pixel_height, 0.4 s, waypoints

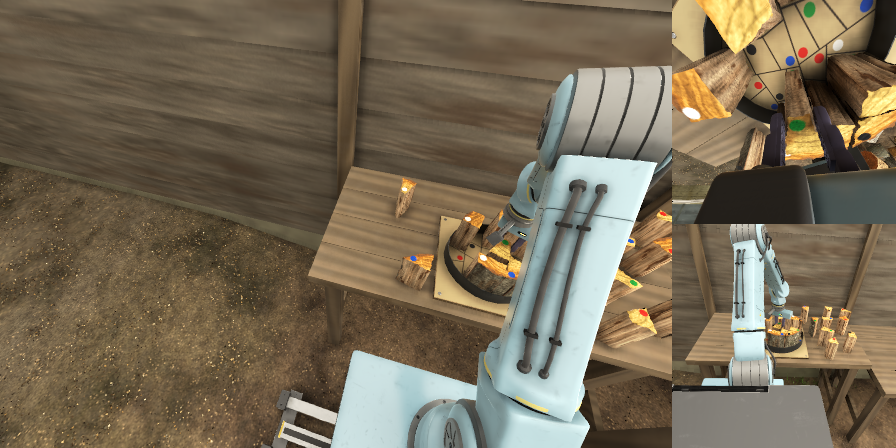R 416 589 413, -1 100 0, 78 0 -63, 30. Base. Camera 733, 0 79 62, 100 0 0

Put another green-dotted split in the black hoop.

R497243131500500500471 B500500500
